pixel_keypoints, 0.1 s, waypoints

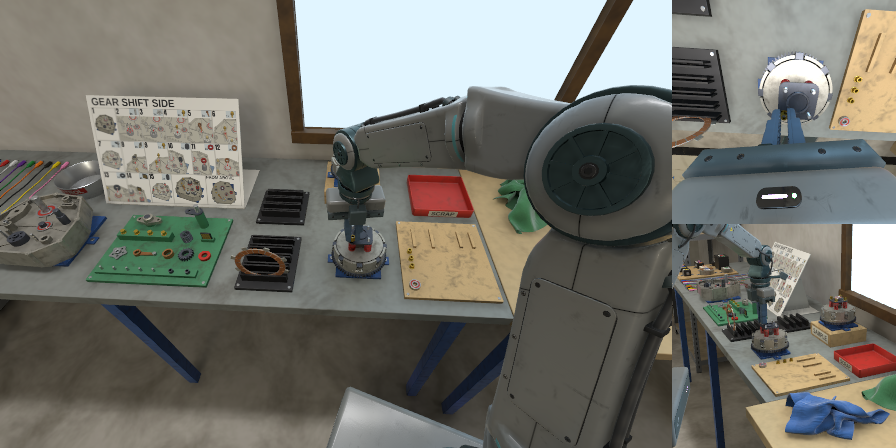R 37 24 669, -1 69 72, 100 -6 7, 9. Base. Head 21 46. Camera 617, 0 -69 -72

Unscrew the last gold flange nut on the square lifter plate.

R518453500512517497520513502 B500500500 E499500
